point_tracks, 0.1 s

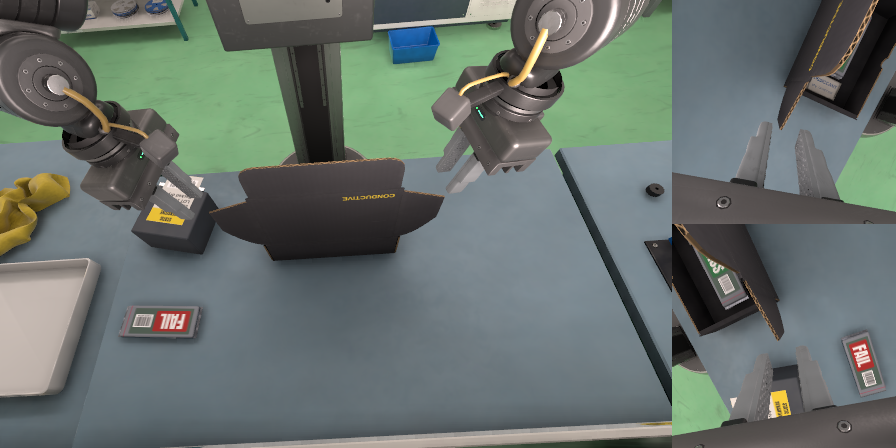R -209 -31 461, 26 45 85, -16 89 -43, 24. L 152 -65 430, -16 48 86, -25 -87 43, 24. Base. Camera 614, -5 -48 -88
0: (115.5, 144.5, 0.359)
1: (191.8, 187.5, 0.470)
2: (180.8, 214.4, 0.452)
10: (507.0, 99.7, 0.326)
11: (444.3, 160.1, 0.439)
12: (457.8, 186.8, 0.420)
base: (0.000, 0.000, 0.000)

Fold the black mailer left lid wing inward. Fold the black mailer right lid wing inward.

0: (120.9, 141.9, 0.360)
1: (195.7, 185.7, 0.472)
2: (184.8, 212.4, 0.453)
10: (503.0, 100.4, 0.331)
11: (442.1, 160.3, 0.444)
12: (455.4, 186.6, 0.425)
